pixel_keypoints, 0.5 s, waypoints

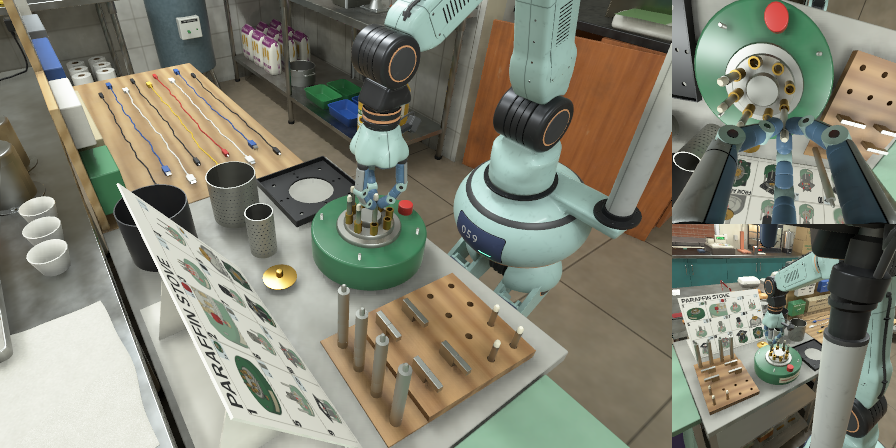R 70 -44 771, 0 76 64, 27 62 -74, 5, tips 0 -10 146, 9 5 146, -8 5 146. Base. Camera 627, 0 -77 -64

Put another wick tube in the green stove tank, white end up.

R542381509536464506540473511t500510495i488493492m514494492 B500500500
